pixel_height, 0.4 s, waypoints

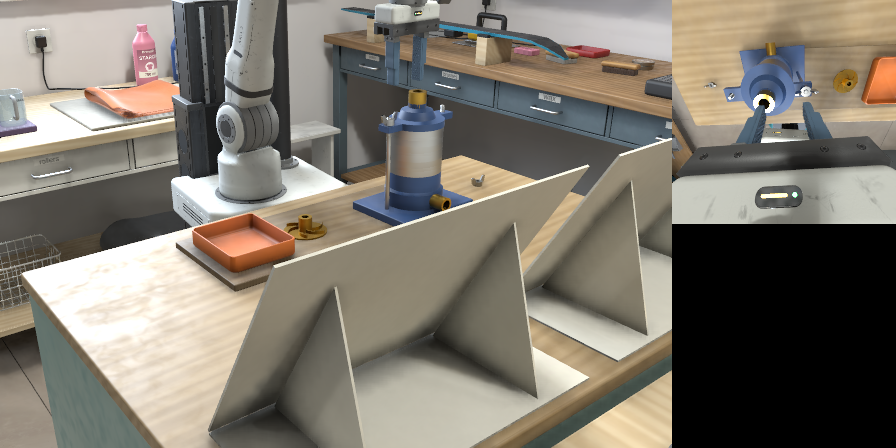R 119 266 1276, 0 100 1, -76 1 -65, 49. Camera 532, 0 39 92, 100 0 0

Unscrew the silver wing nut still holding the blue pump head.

R390090245499500501500
